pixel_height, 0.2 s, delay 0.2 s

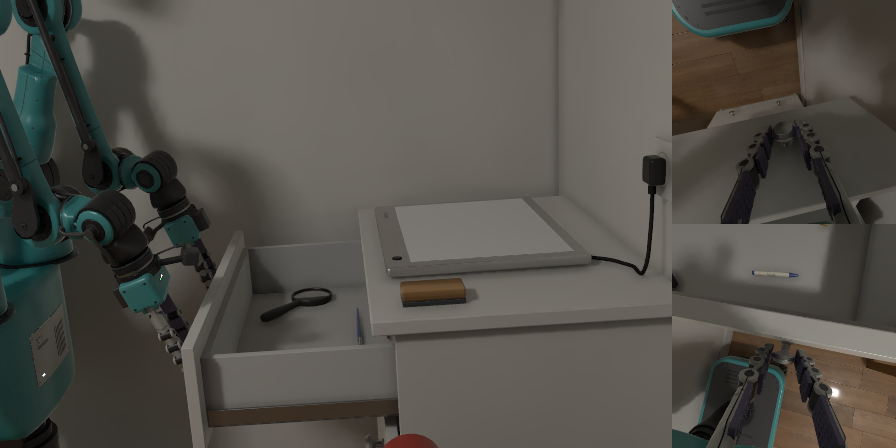R -272 505 1207, 33 93 17, 0 18 -98, 33. L -275 506 1537, 34 94 8, -4 -7 100, 33. Camera 567, -2 25 97, 100 7 0

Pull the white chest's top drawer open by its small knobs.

R184352061499499502490 L213285061502498501525
